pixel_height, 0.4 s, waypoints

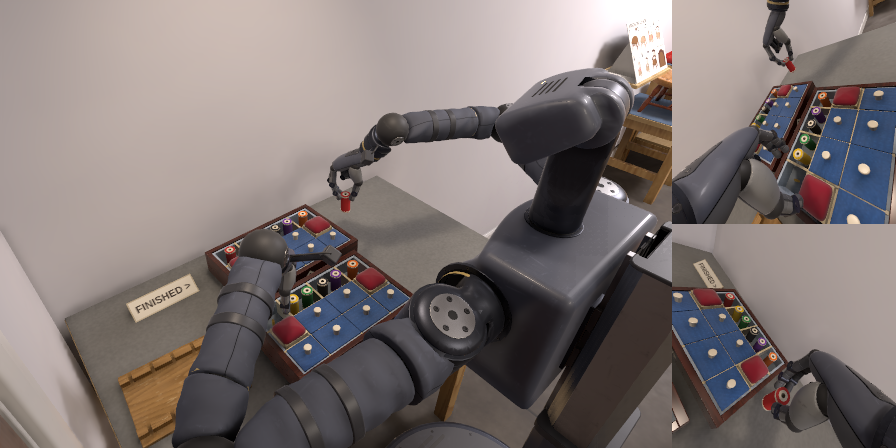R 26 614 935, 0 100 0, -91 0 42, 17, tips 14 30 124, 24 60 125, 6 63 125, -10 43 56, -22 42 51. L -93 621 597, 1 100 0, 5 0 -100, 60, tips 15 -9 125, 24 -84 125, 6 -84 125, -10 -41 65, -21 -39 60. Base. Camera 776, 0 60 80, 100 0 0

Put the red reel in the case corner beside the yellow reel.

R325212171500478500485t501512497i499494498m500495498r500500500l500500500 L251321160499500501500t500500500i500500500m500500500r500501500l500500500 B500500500
